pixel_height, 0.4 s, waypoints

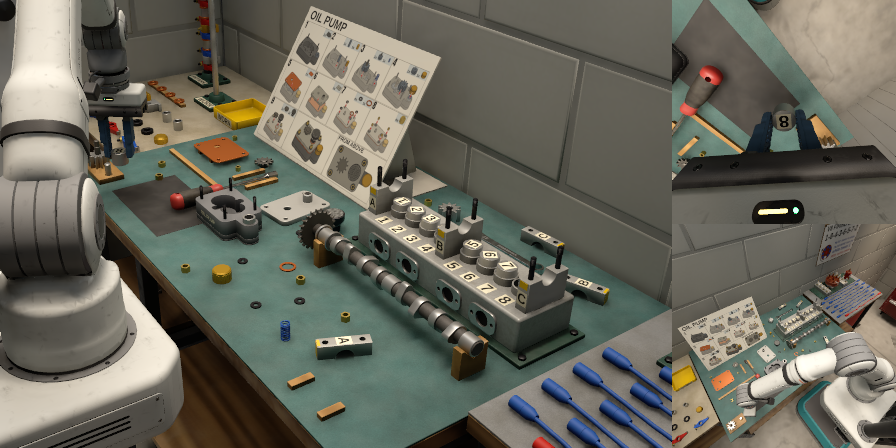R -388 616 1387, 0 100 0, -100 0 3, 29. Base. Camera 709, 1 48 88, 100 -1 0

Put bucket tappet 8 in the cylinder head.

R155138136500492500491 B500500500
